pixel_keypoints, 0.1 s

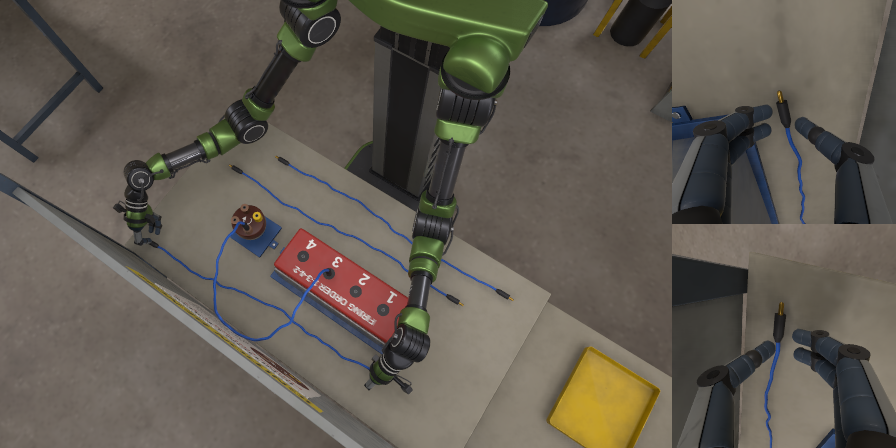R -583 35 1547, -1 51 86, 30 -82 49, 18, tips 0 -18 144, 12 18 145, -12 18 145. L 125 418 1372, -1 39 92, -73 63 -27, 24, tips 0 21 144, 12 -21 145, -12 -21 145. Base. Camera 2313, -6 -32 -95

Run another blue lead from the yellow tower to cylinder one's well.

R302497504312532507319512508t500496501i500503501m500503501 L542716510536727513545713509t500494499i500506499m500506499 B500500500
